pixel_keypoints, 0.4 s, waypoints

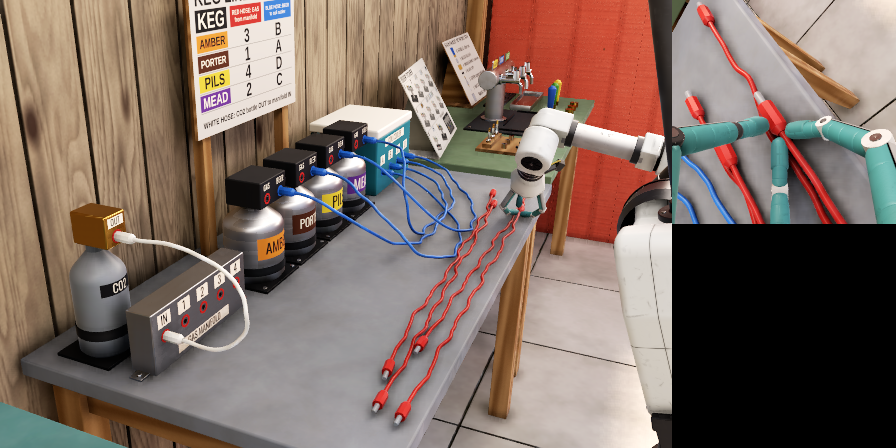R 465 -30 1768, 10 44 89, -12 89 -43, 12, tips 0 -22 199, 9 3 198, -6 -1 196. Base. Camera 643, 0 -93 -37

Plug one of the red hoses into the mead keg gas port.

R687447501681471502681492500t500500500i479491490m513497494 B500500500
